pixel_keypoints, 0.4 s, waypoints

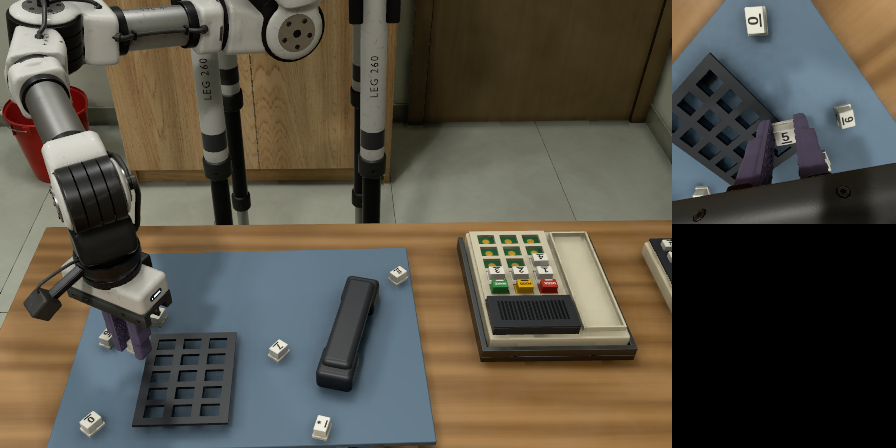R -243 142 869, 0 77 64, -89 -28 35, 19. Base. Camera 725, 0 -77 -64

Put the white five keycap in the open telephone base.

R408502522429619524403609518 B500500500
